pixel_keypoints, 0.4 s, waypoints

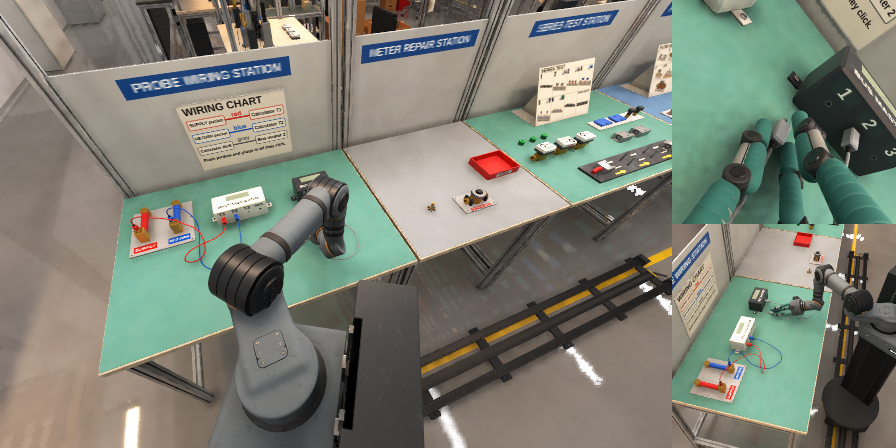R -125 -43 1136, -39 -37 84, -17 -87 -46, 24. Base. Camera 862, 0 -64 -76

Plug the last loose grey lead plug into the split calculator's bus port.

R478499503469488500468479506 B500500500
